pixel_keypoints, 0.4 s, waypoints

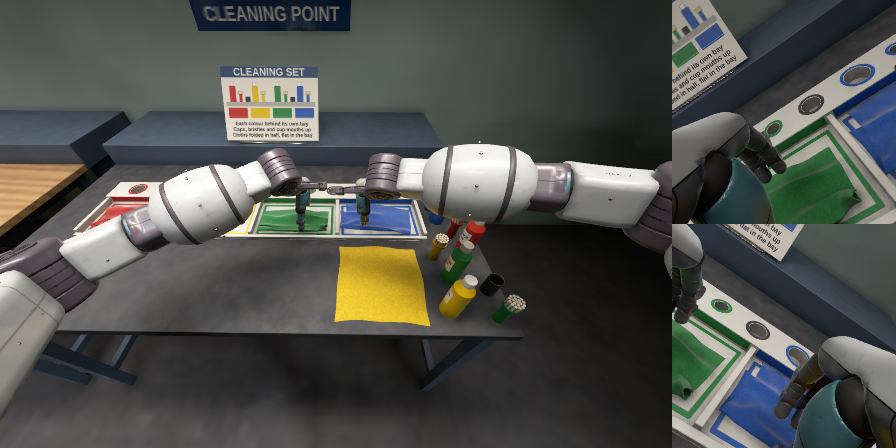R 86 -30 761, 0 69 72, 1 -72 69, 28, tips 21 34 153, 30 83 154, 6 82 154. L -107 -38 784, 0 72 70, 0 70 -72, 95, tips 21 1 154, 30 -114 154, 6 -114 154. Base. Head 0 46. Camera 633, 0 -70 -72

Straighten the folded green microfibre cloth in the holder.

R514438511513493506512475514t500499500i500500500m500501500 L448437499452499508456468492t500491500i500510500m500508500 B500500500 E500500
